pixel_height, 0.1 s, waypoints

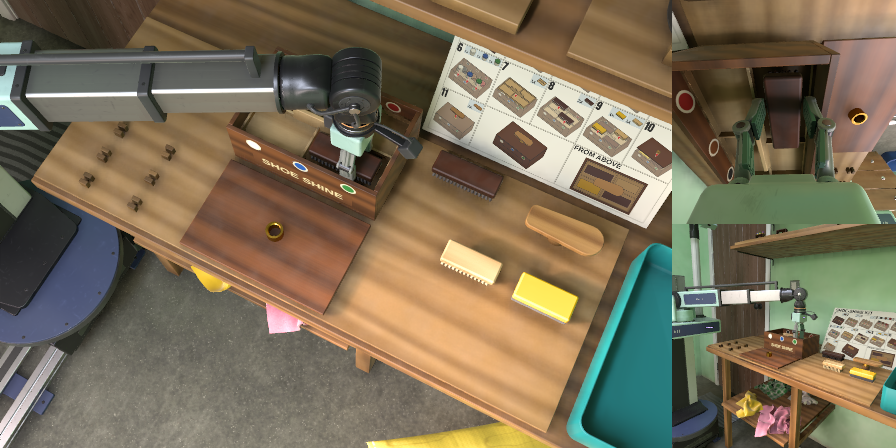R 7 1124 545, 1 100 -1, -46 -1 -89, 47. Base. Camera 1236, -2 93 36, 100 2 0

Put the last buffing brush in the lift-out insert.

R368144153502500500500 B500499500
